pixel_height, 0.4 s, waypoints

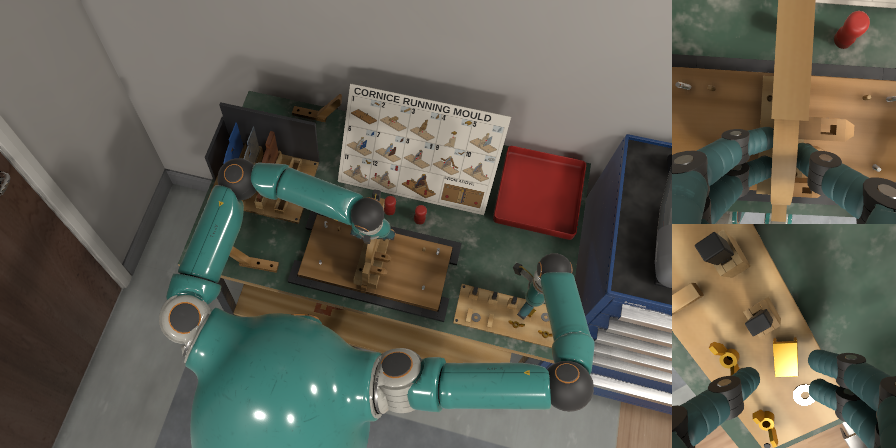R 435 1659 575, 0 100 0, 67 0 74, 34, tips 0 -26 146, 12 25 147, -12 25 146. L 41 1541 722, 8 96 25, 96 -1 -26, 9, tips 0 13 145, 12 -13 146, -12 -13 146. Base. Camera 1718, -3 90 44, 100 3 0

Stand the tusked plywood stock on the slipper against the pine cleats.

R531304059500500500499t500500500i500500500m500499500 L373233177500500500508t500505500i500496500m500496500 B500500500
